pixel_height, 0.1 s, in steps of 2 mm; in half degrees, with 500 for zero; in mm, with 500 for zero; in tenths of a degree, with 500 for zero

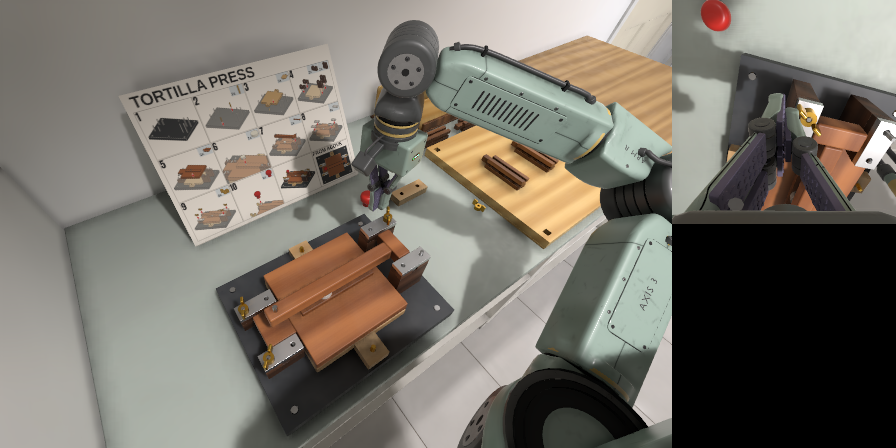R 94 423 403, 0 100 -1, 75 -1 -66, 0. Base. Camera 1444, 2 78 63, 100 -3 0

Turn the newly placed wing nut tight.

R395198510500500500501 B500500500
